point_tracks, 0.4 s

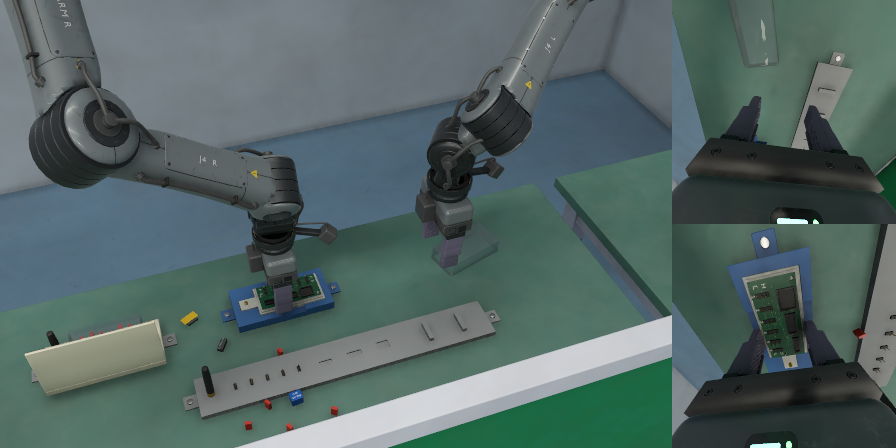R -100 117 1218, 0 72 70, 31 66 -68, 58. L 174 35 1176, 0 71 70, 31 67 -68, 62. Base. Camera 969, -1 -71 -70
0: (273.7, 242.1, 1.134)
1: (272.0, 274.3, 1.245)
2: (283.4, 307.1, 1.192)
10: (446.6, 190.5, 1.092)
11: (449.1, 261.1, 1.148)
12: (428.9, 227.5, 1.204)
base: (0.000, 0.000, 0.000)

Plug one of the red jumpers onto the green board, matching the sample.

0: (272.4, 232.0, 1.115)
1: (271.0, 265.5, 1.225)
2: (282.2, 298.6, 1.172)
10: (446.8, 190.5, 1.092)
11: (449.2, 261.1, 1.148)
12: (429.0, 227.5, 1.204)
